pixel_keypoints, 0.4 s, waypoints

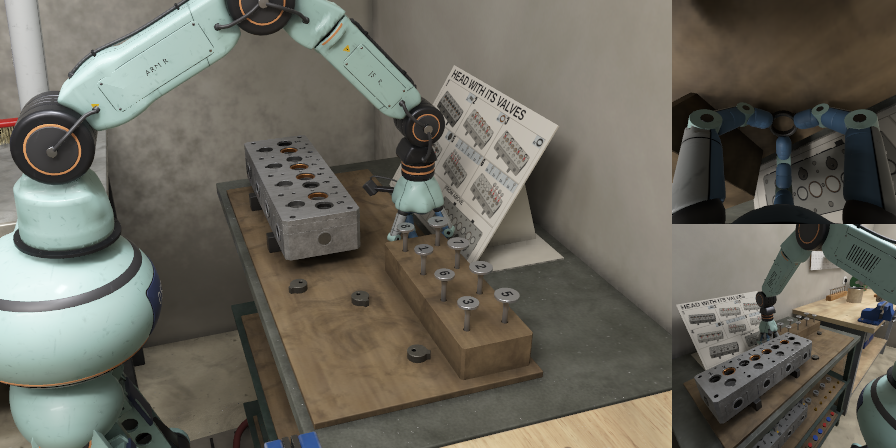R 153 45 1364, 4 89 46, 75 -33 57, 27, tips 0 -23 131, 18 10 131, -18 10 131. Base. Camera 681, -4 -89 -45

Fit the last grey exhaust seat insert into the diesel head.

R580444498574535502584527495t500502500i496497499m504498499 B500500500
